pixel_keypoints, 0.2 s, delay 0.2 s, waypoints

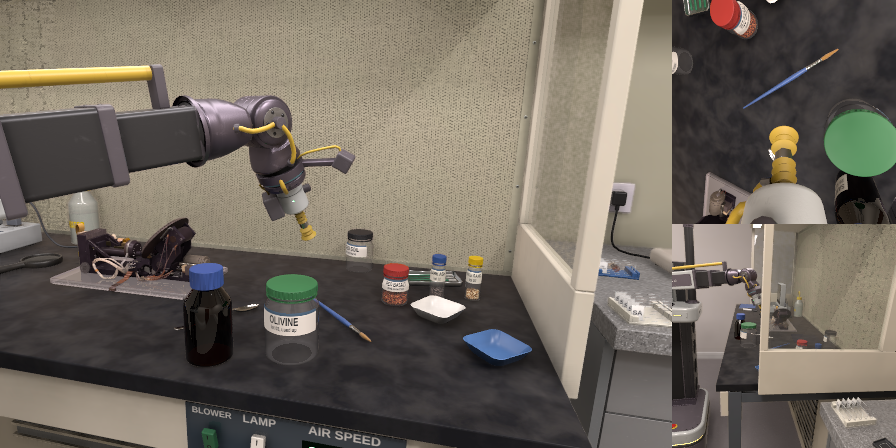R -42 18 688, 30 80 52, 21 48 -85, 40. Camera 337, 3 -97 -22

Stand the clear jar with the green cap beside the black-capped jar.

R441425443456530429460556418
